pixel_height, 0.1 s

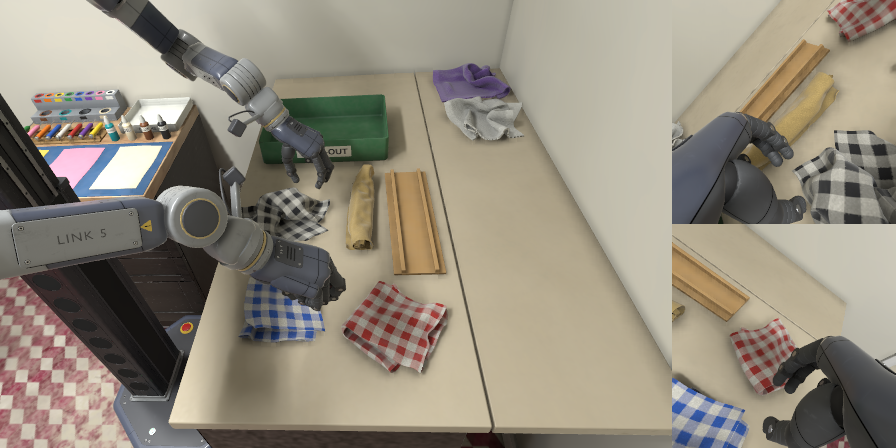R -76 514 384, -1 99 10, 100 1 2, 32, tips 15 23 125, 24 70 126, 6 70 125, -10 41 66, -22 40 59. L -101 558 720, 0 100 0, -95 0 30, 40, tips 15 -20 125, 23 -74 125, 6 -74 125, -10 -40 66, -21 -39 60. Base. Camera 641, -5 70 72, 100 7 0

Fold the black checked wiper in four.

R308291127500500500499t500499499i500500500m500501500r500500500l500500500 L307178082500500500499t500500500i500499500m500500500r500500500l501500499
